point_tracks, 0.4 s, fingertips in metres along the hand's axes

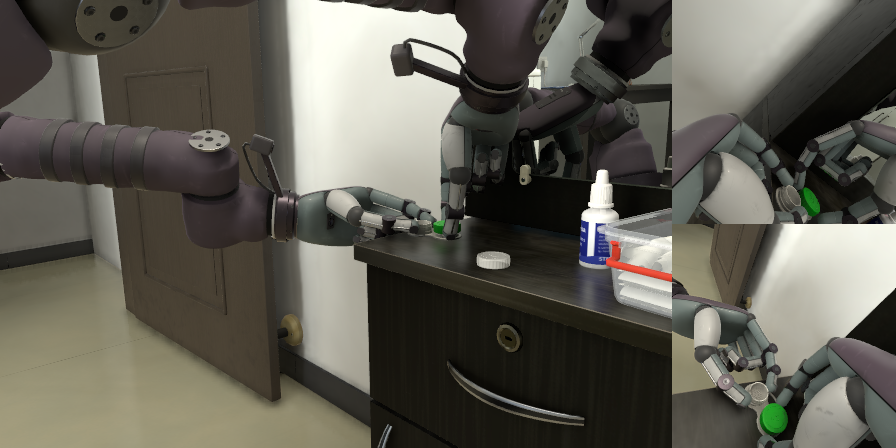R 126 -3 686, -10 97 24, 9 -23 97, 19, tips 16 18 140, 14 66 141, 7 37 69, -9 35 60, -23 35 54. L 93 -2 712, 79 22 -57, -61 19 -77, 10, tips 15 -23 140, 14 -60 141, 7 -35 77, -9 -33 68, -22 -33 61. Camera 789, -4 -98 -21
0: (464.1, 111.3, 0.657)
1: (449.9, 224.1, 0.667)
2: (446.7, 216.2, 0.704)
3 thumb: (0.016, 0.018, 0.140)
4 index: (0.014, 0.066, 0.141)
5 middle: (0.007, 0.037, 0.069)
6 ring: (-0.009, 0.035, 0.060)
7 little: (-0.023, 0.035, 0.054)
10: (333.8, 200.5, 0.780)
11: (409.1, 223.8, 0.701)
12: (422.2, 218.9, 0.723)
13 thumb: (0.015, -0.023, 0.140)
14 index: (0.014, -0.060, 0.141)
15 middle: (0.007, -0.035, 0.077)
16 ring: (-0.009, -0.033, 0.068)
17 little: (-0.022, -0.033, 0.061)

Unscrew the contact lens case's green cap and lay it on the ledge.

0: (463.9, 110.7, 0.657)
1: (448.5, 223.4, 0.668)
2: (447.3, 215.7, 0.704)
3 thumb: (0.015, 0.018, 0.140)
5 middle: (0.007, 0.035, 0.079)
6 ring: (-0.009, 0.033, 0.069)
7 little: (-0.022, 0.032, 0.062)
10: (333.8, 200.6, 0.780)
11: (409.9, 223.5, 0.702)
12: (421.5, 219.2, 0.722)
13 thumb: (0.015, -0.025, 0.140)
14 index: (0.015, -0.058, 0.140)
16 ring: (-0.009, -0.033, 0.067)
